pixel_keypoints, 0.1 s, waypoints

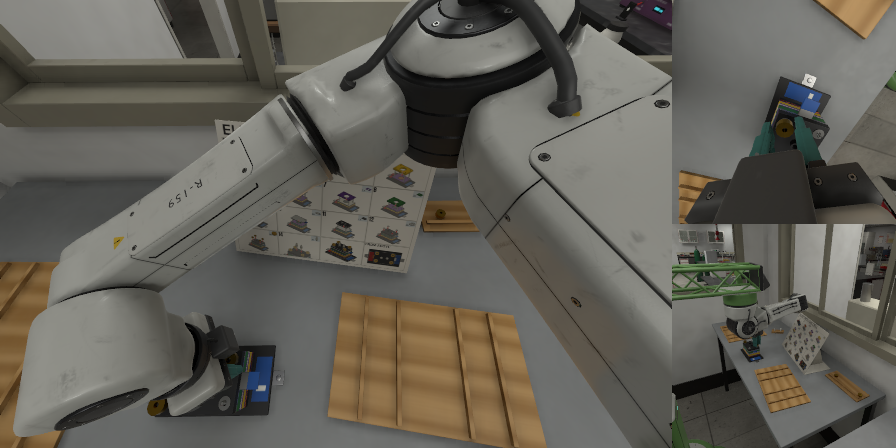R -174 216 364, 0 52 85, 53 73 -44, 31. Base. Camera 528, 0 -52 -85

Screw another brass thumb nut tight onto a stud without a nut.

R348700500379688487403716514 B500499500
